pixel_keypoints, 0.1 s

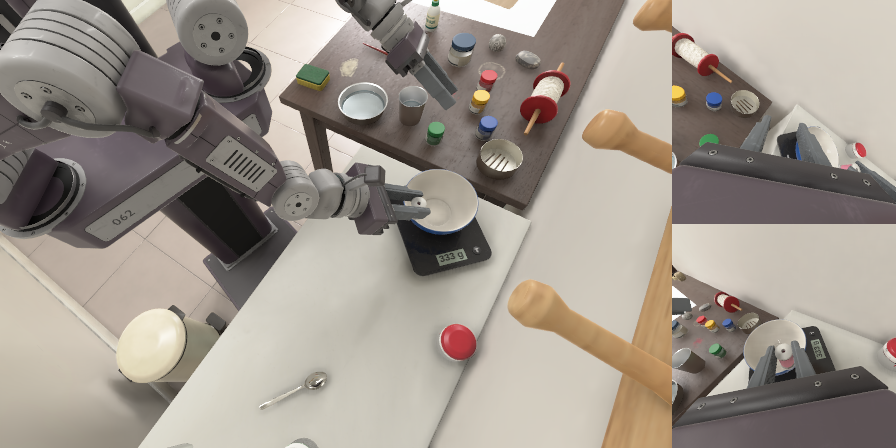R 152 -36 607, 83 4 56, 25 87 -43, 27. L 224 -257 653, 72 61 32, -30 70 -65, 46. Camera 690, -9 -43 -90

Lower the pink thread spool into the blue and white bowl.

R555446531596442526604464534 L571237500609318500612297500
